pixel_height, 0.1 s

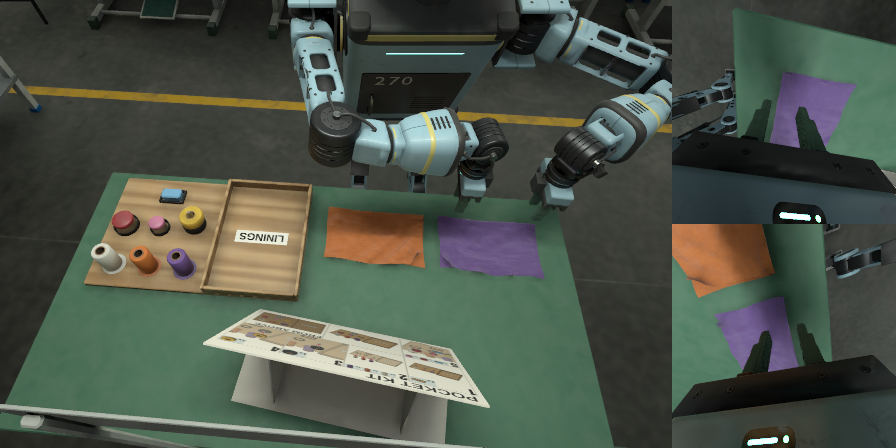R 306 823 576, 0 100 0, 12 0 99, 36. L 488 824 553, 0 100 0, -13 0 -99, 36. Base. Camera 920, 0 85 52, 100 0 0

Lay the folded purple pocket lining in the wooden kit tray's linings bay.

R456204079500500500500 L533211079500499500500 B500500500
